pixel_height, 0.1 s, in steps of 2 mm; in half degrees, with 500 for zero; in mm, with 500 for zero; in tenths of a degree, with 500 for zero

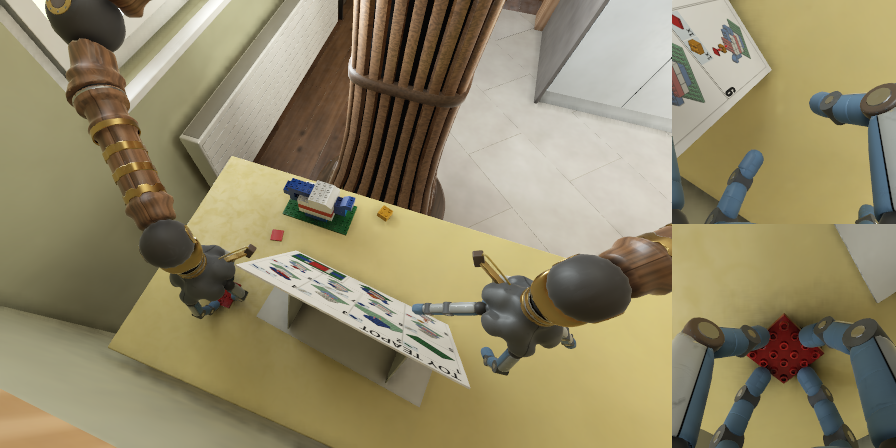R -284 770 213, 0 100 0, -35 0 -93, 50, tips 0 -34 179, 35 0 179, 0 35 180, -35 0 179. L 303 665 108, 0 100 0, 22 0 98, 76, tips 0 48 179, 145 0 159, 0 -48 178, -146 0 158. Base. Camera 1493, 0 89 46, 100 0 0

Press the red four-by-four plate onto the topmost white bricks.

R221289360500500500482t500506498i492500497m500490495r508500497 L487326414500500500499t500500499i502500498m500500500r500500500 B500500500
